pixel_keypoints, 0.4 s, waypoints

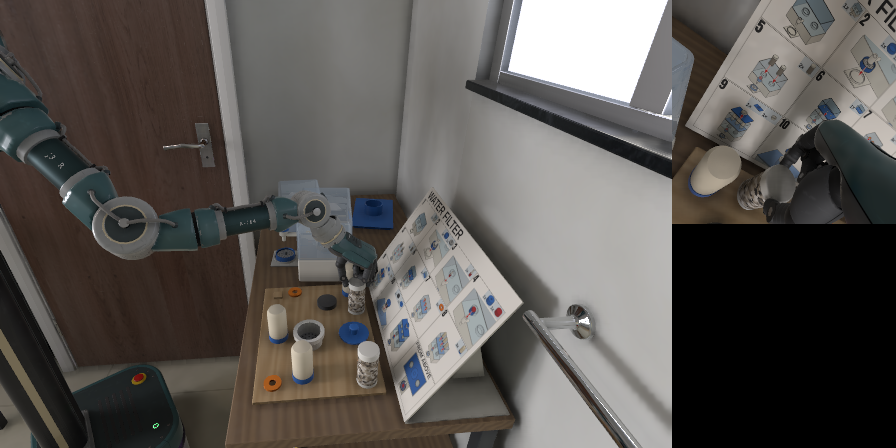R 50 133 865, 0 87 48, 100 0 0, 20, tips 15 22 124, 15 70 125, 6 44 68, -10 40 61, -21 40 55. Base. Camera 628, 0 -87 -49

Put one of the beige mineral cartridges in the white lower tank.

R523503485516571486527571486t501516497i502485496m500500497r500500497l500501497 B500500499
